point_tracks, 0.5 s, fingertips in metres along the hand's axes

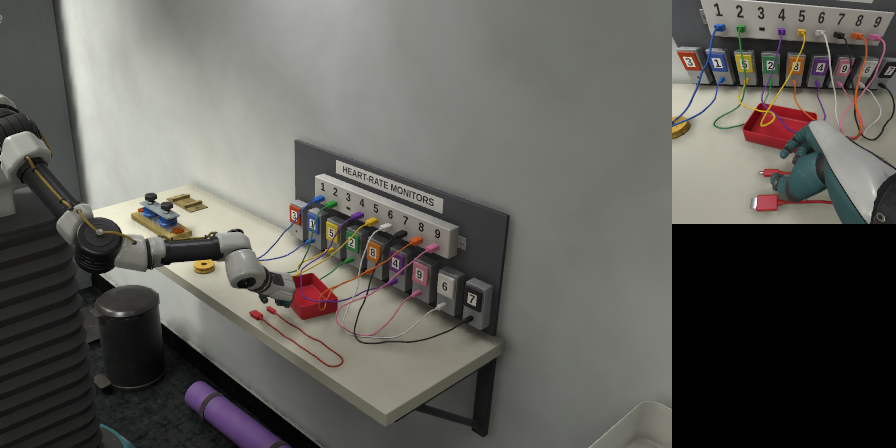R -158 187 1835, -21 57 79, 92 -15 35, 13, tips 15 27 124, 15 67 125, 7 44 74, -10 40 66, -21 39 60. Base. Camera 1829, 1 -91 -41
0: (279.5, 272.5, 1.740)
1: (266.1, 298.3, 1.829)
2: (278.7, 295.8, 1.841)
3 thumb: (0.015, 0.027, 0.124)
4 index: (0.015, 0.067, 0.125)
5 middle: (0.007, 0.044, 0.074)
6 ring: (-0.010, 0.040, 0.066)
7 little: (-0.021, 0.039, 0.060)
base: (0.000, 0.000, 0.000)

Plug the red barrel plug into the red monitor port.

0: (278.0, 284.1, 1.766)
1: (265.0, 308.9, 1.855)
2: (277.7, 306.5, 1.867)
